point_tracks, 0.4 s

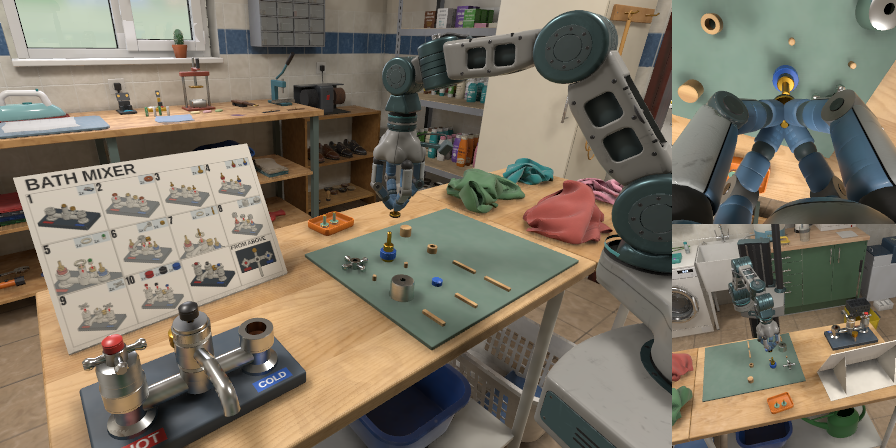R 132 -49 896, -1 91 41, -98 7 -19, 2, tips 0 -11 157, 11 0 157, 0 11 157, -10 0 158. Base. Camera 478, 2 -91 -41
0: (399.1, 146.7, 0.846)
1: (399.7, 200.4, 0.898)
2: (390.0, 201.0, 0.894)
3: (0.000, -0.011, 0.157)
4: (0.011, 0.000, 0.157)
5: (0.000, 0.011, 0.157)
6: (-0.010, 0.000, 0.158)
base: (0.000, 0.000, 0.000)

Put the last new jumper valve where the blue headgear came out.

0: (366.2, 155.2, 0.747)
1: (367.9, 214.4, 0.801)
2: (359.6, 216.5, 0.791)
3: (0.000, -0.004, 0.154)
4: (0.000, 0.000, 0.151)
5: (0.000, -0.001, 0.151)
6: (0.002, 0.000, 0.151)
